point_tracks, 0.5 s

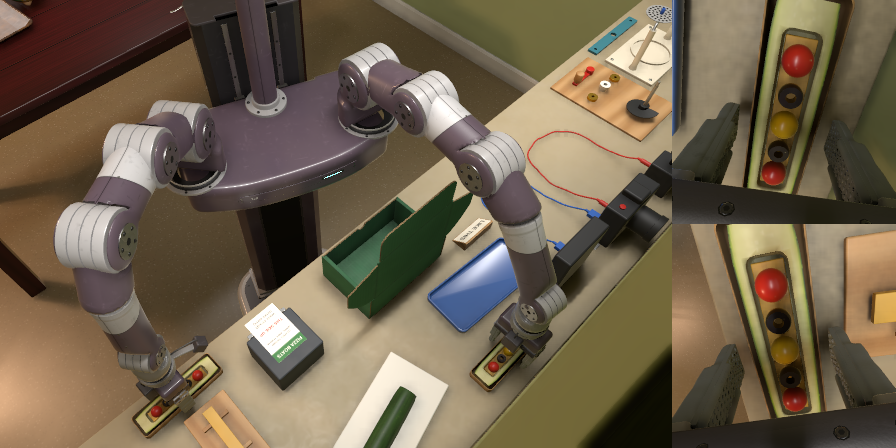R -328 342 1115, 1 56 83, 72 57 -40, 70. L 371 263 1154, 1 56 83, 68 60 -42, 71. Base. Camera 1985, -1 -56 -83
0: (158.2, 370.7, 1.015)
1: (161.9, 374.9, 1.133)
2: (188.2, 405.6, 1.097)
10: (525.4, 324.1, 1.054)
11: (527.5, 362.1, 1.135)
12: (492.6, 332.1, 1.173)
base: (0.000, 0.000, 0.000)

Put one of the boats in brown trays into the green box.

0: (161.4, 373.3, 1.031)
1: (164.6, 377.5, 1.149)
2: (190.6, 407.9, 1.113)
10: (522.5, 327.4, 1.070)
11: (525.0, 364.9, 1.150)
12: (490.5, 335.3, 1.189)
